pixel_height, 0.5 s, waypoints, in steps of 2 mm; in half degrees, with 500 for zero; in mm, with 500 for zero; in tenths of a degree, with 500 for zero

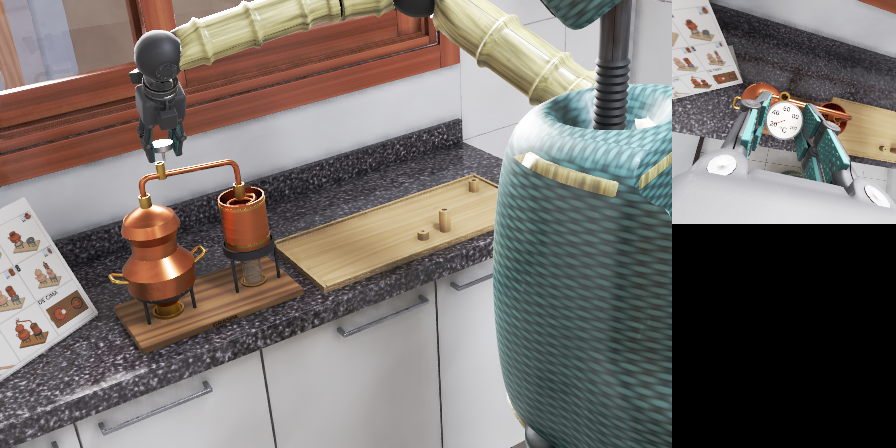R -391 565 1529, -23 86 45, 90 1 44, 41. Base. Camera 1896, -4 45 89, 100 9 0

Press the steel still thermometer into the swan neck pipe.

R155140664500500500492 B500500500
